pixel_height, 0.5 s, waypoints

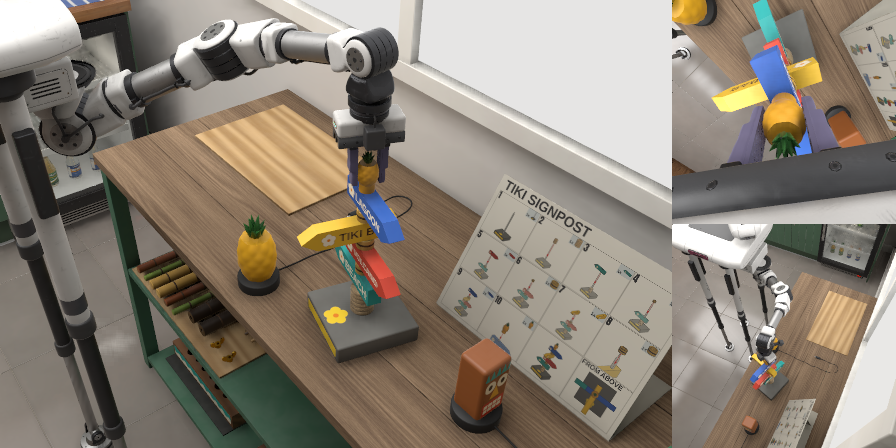R 59 681 1015, 1 100 0, 98 -1 22, 37. Base. Camera 1035, 1 61 79, 100 -1 0

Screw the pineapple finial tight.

R366175354500554500489
